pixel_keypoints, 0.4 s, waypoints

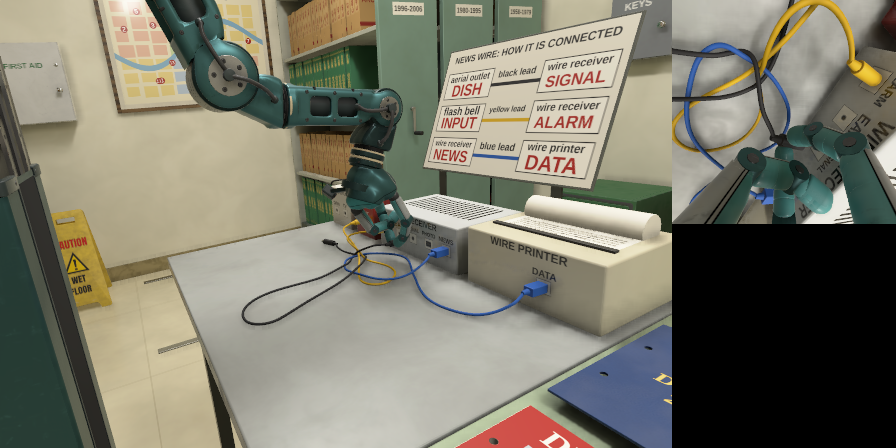R 104 32 783, 38 84 39, 81 -51 29, 19, tips 0 29 104, 11 6 149, -11 6 149. Base. Camera 298, -8 -96 -27

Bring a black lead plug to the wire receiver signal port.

R541438514558525515568515510t500500500i486492491m513492492 B500500500
